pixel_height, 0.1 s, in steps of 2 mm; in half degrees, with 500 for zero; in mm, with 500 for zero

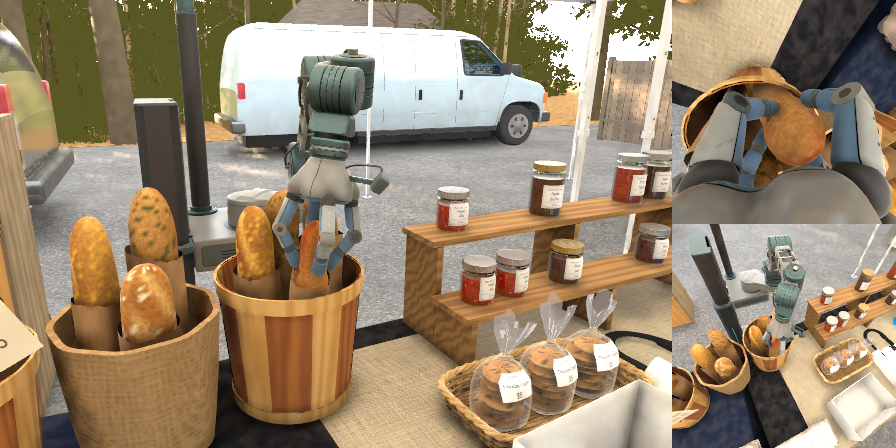R -33 281 747, -13 98 -13, -97 -15 -17, 32, tips 0 -23 157, 41 0 156, 0 29 157, -39 0 157. Camera 1319, 0 29 96, 100 0 0

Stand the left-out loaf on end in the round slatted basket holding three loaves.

R314259518500500500534t500476501i511500501m500519500r488500501
